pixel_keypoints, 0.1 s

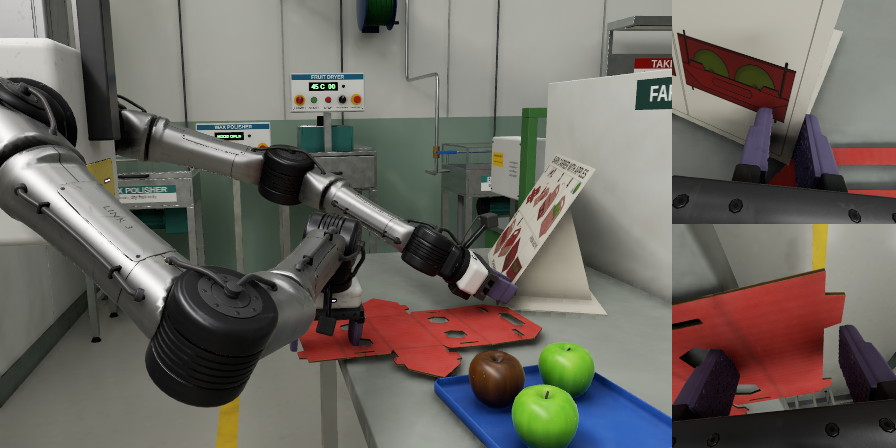R -20 178 915, -8 89 44, -98 0 -19, 85. L 313 121 1085, 86 43 27, 11 36 -93, 23. Base. Camera 1209, -2 -98 -18

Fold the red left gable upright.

R488574497510674493447672495 L616555512671600516664586511 B500500500
